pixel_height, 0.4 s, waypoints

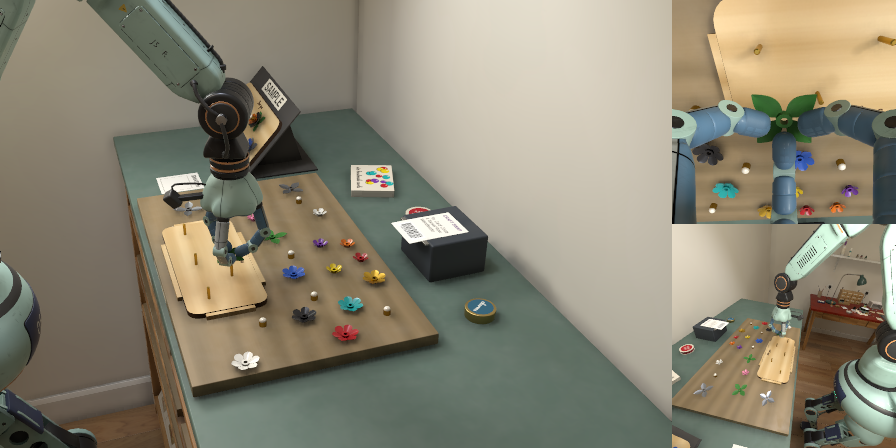R -155 670 1086, 0 100 0, 24 0 97, 15, tips 0 -20 133, 17 10 133, -6 4 134. Base. Camera 761, 0 49 87, 100 -1 0

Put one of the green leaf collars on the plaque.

R234247084500492500485t500506497i491495495m509495494 B500500500
